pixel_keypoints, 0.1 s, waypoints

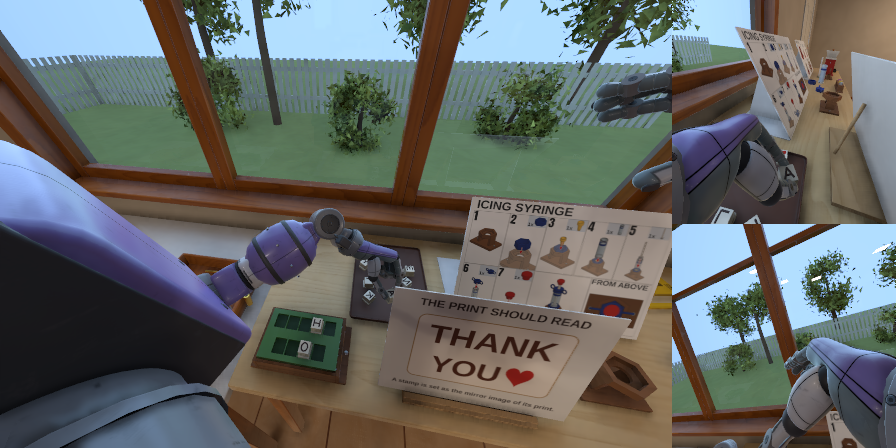R 268 -85 202, -74 12 66, 29 -83 47, 96, tips 15 -12 123, 21 106 124, 4 106 125, -13 107 122. L 130 158 528, 26 96 9, -92 28 -29, 9, tips 15 -30 124, 16 -63 125, 7 -45 63, -10 -43 56. Base. Camera 559, 0 -76 -65

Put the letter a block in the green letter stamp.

R942230500817429500775306500 L512524483533590506540583505t503470488i505529487m500500500r500500500 B500500500
